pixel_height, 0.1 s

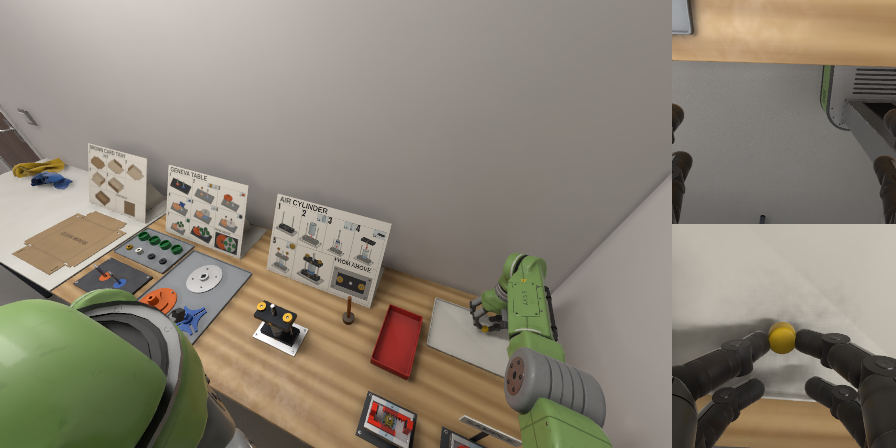R 464 748 392, 0 100 0, -95 0 31, 14, tips 18 -15 147, 18 14 147, -18 22 146, -18 -22 146. L -361 615 201, 0 100 0, 92 0 -40, 126, tips 18 74 147, 18 -74 147, -18 -74 147, -18 74 147. Base. Camera 785, 0 66 75, 100 0 0

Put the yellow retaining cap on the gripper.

R479324061500484500487t500508497i500487495m500500500r500500500 L171373170 B500500500
